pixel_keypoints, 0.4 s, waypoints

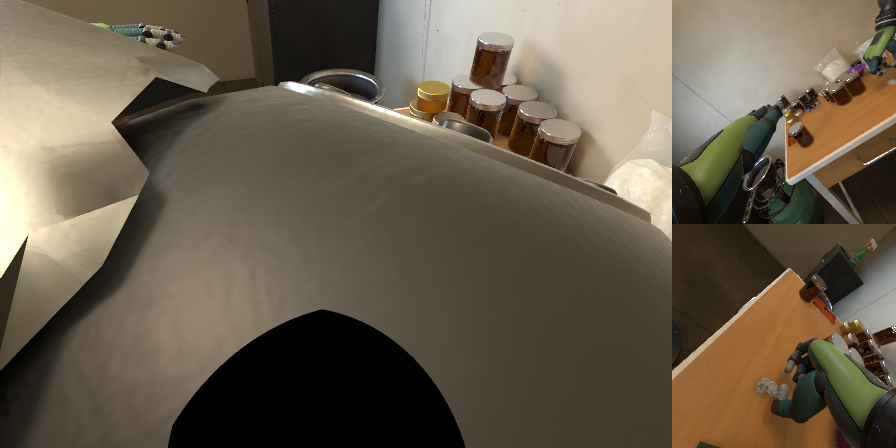R 45 77 581, 5 74 67, -27 -64 72, 9, tips 17 30 104, 18 64 104, 6 43 72, -10 40 64, -21 39 58. L -315 -211 706, 48 55 68, -84 51 19, 30, tips 56 -104 74, 26 -143 97, 4 -153 102, -18 -144 97, -39 -120 88. Camera 1181, 1 -73 -68

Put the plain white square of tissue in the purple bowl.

R541499528540617516529580533t499489503i497510503m500501502r500500503l500500501 L234203500290312500312287501t500500500i500501500m501500501l499498496
